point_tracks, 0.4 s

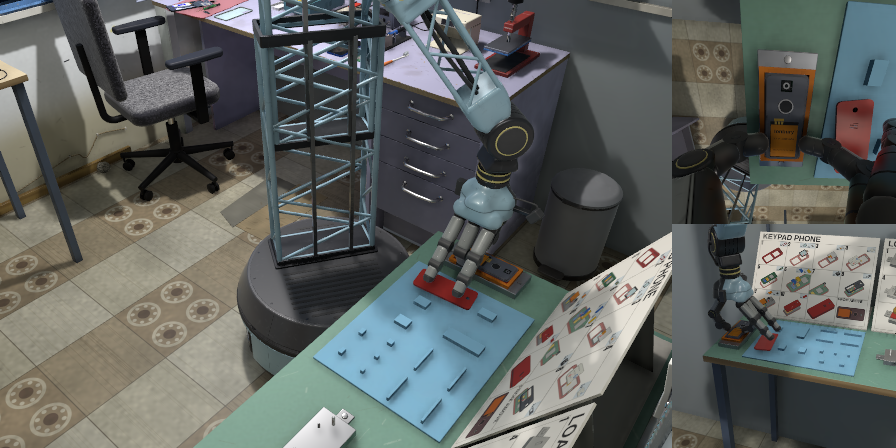R 275 62 1178, -2 80 60, -64 45 -62, 35, tips 0 -31 158, 30 124 158, 0 28 160, -30 125 157. Camera 798, 0 -79 -61
0: (485.7, 204.4, 1.106)
1: (481.9, 247.6, 1.195)
2: (468.0, 261.3, 1.161)
3: (0.000, -0.031, 0.158)
4: (0.030, 0.124, 0.158)
5: (0.000, 0.028, 0.160)
6: (-0.030, 0.125, 0.157)

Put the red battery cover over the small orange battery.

0: (486.6, 200.5, 1.100)
1: (482.6, 244.2, 1.190)
2: (468.8, 257.8, 1.155)
4: (0.030, 0.124, 0.157)
6: (-0.030, 0.124, 0.158)
